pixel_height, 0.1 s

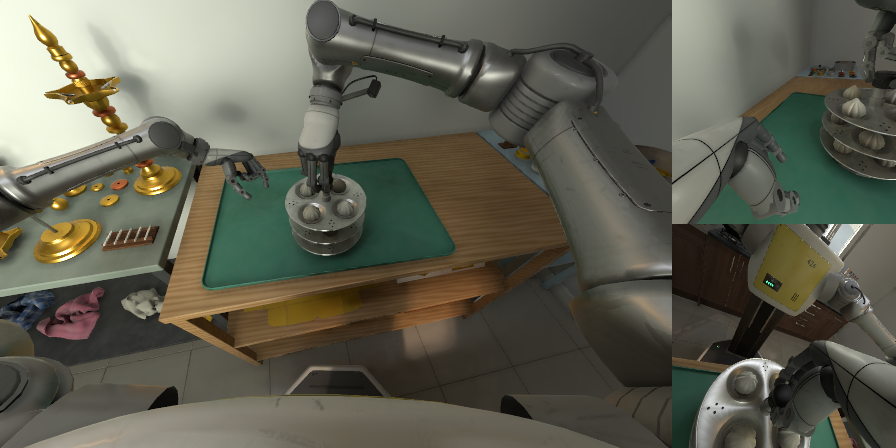R -23 329 392, 1 100 0, -31 0 -95, 24, tips 15 30 134, 26 70 135, 6 71 135, -11 43 69. L -224 430 477, 40 86 -30, -60 0 -80, 28, tips 14 -20 134, 16 -81 135, 7 -47 80, -11 -43 71. Camera 536, 0 78 63, 100 0 0

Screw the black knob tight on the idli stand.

R325180208501543500485t501516496i498491498m500493498r500500497 L256188107500500500500t500500500i500500500m500501499r500500500
